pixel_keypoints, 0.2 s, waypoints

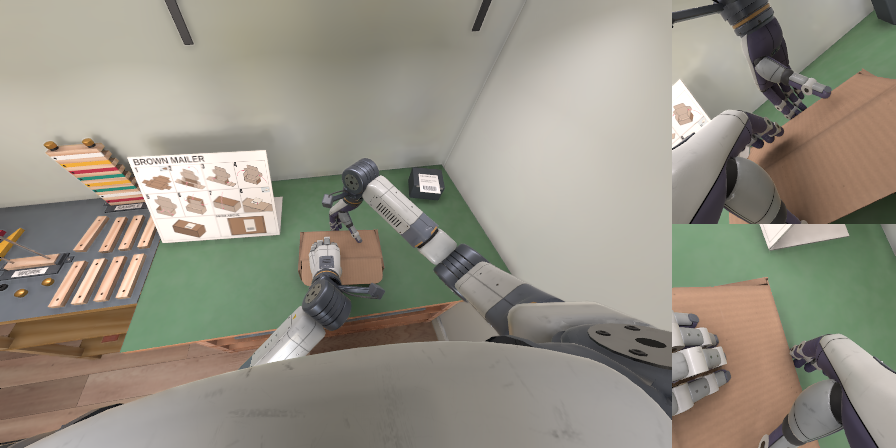R 31 33 713, 24 86 45, -62 -22 75, 96, tips 15 -12 123, 19 111 122, 4 106 125, -12 107 121, -28 104 102. L -11 116 639, -1 33 94, 6 94 -33, 96, tips 15 18 121, 21 -106 124, 4 -107 125, -12 -107 122, -28 -104 102. Base. Head -9 54. Camera 705, 0 -58 -81

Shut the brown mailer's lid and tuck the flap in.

R500464500520521502499510493t500500500i505486505m500500500r500500500l500500499 L495546503496586506494530500t501482505i500500500m500500500r500500500l500500500 B500500500 E500500
